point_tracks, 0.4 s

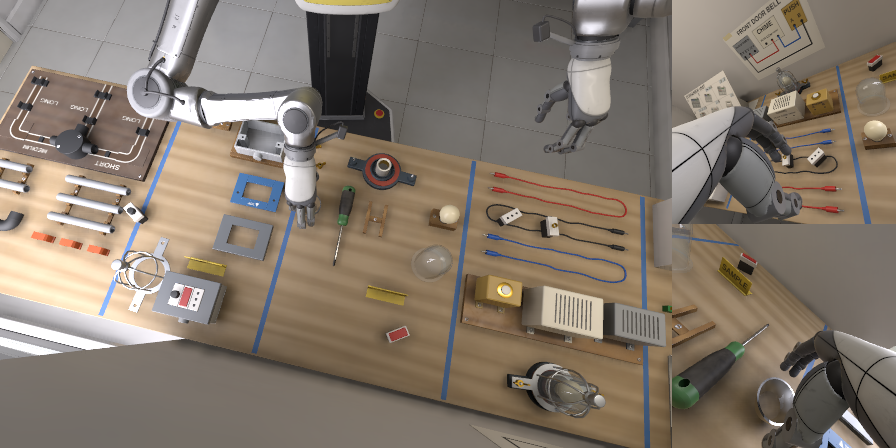R -66 -51 832, -2 27 96, -7 96 -27, 81, tips 11 3 134, 25 100 135, 7 100 136, -11 43 71. L 415 -182 676, -2 28 96, -28 -92 26, 49, tips 13 -18 134, 25 -83 135, 6 -83 136, -11 -43 71. Base. Camera 1675, 2 -27 -96
0: (304.8, 182.7, 0.717)
1: (309.7, 182.4, 0.846)
2: (306.1, 221.8, 0.818)
3: (0.011, 0.003, 0.134)
4: (0.025, 0.100, 0.135)
5: (0.007, 0.100, 0.136)
6: (-0.011, 0.043, 0.071)
10: (590.9, 90.8, 0.561)
11: (538.5, 115.8, 0.685)
12: (553.9, 145.5, 0.667)
13: (0.013, -0.018, 0.134)
14: (0.025, -0.083, 0.135)
15: (0.006, -0.083, 0.136)
16: (-0.011, -0.043, 0.071)
base: (0.000, 0.000, 0.000)

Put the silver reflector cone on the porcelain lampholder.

0: (304.6, 183.8, 0.724)
1: (309.6, 183.4, 0.853)
2: (306.0, 222.6, 0.825)
3: (0.011, 0.002, 0.134)
4: (0.025, 0.099, 0.135)
10: (590.5, 90.6, 0.561)
11: (538.2, 115.5, 0.685)
12: (553.7, 145.4, 0.667)
15: (0.006, -0.084, 0.135)
16: (-0.011, -0.044, 0.071)
